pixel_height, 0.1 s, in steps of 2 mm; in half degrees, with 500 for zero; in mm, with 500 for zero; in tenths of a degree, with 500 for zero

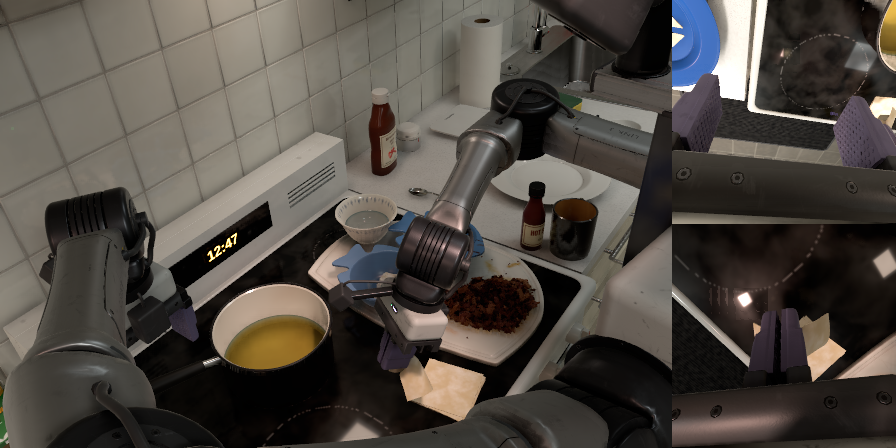R 18 635 564, -32 94 -11, -34 0 94, 2. L -259 490 462, 0 100 0, 62 0 79, 94. Base. Camera 1677, -6 58 81, 100 10 0

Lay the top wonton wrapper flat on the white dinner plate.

R397345524500505500503 L147354594 B500500500
